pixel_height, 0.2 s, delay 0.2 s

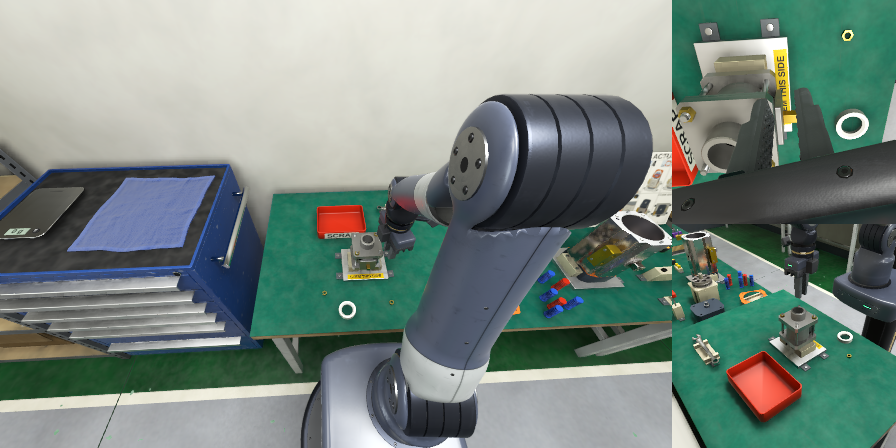R 153 585 391, 0 100 1, 28 1 -96, 20. Base. Head -3 50. Camera 753, 0 77 64, 100 0 0

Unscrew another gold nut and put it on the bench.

R377226171500582501500 B500500500 E500500
